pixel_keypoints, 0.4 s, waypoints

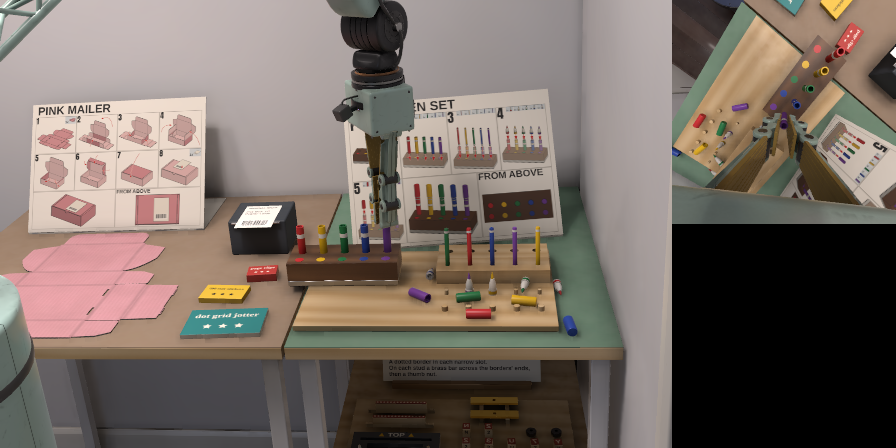R 90 -21 1632, 8 92 38, -36 -33 87, 13. Base. Camera 1519, -9 -92 -38

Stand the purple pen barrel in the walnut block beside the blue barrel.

R544398503551493506546488499 B500500500
